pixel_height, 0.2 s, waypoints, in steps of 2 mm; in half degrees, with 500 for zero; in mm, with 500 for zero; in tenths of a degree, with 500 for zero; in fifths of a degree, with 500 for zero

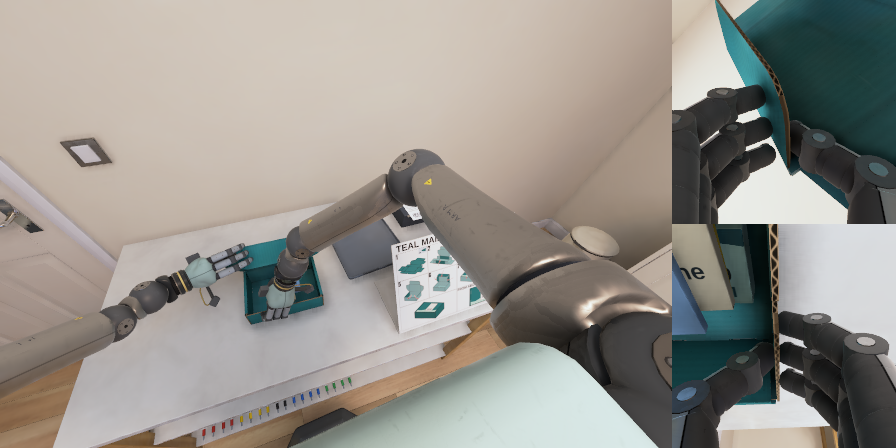R -195 729 315, -38 91 -15, 35 0 -94, 0, tips 0 -14 144, 23 3 145, 0 2 145, -23 2 143. L -272 589 426, 73 17 66, -57 69 45, 4, tips 0 7 140, 23 -21 146, 0 -15 145, -23 -12 144. Base. Head -20 47. Camera 1599, 0 73 68, 100 0 0

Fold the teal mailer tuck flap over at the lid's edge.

R270311435500500500500t500514495i500493497m500496498r500498499 L241253505490498492496t500498500i500510497m500505499r500500500 B500500500
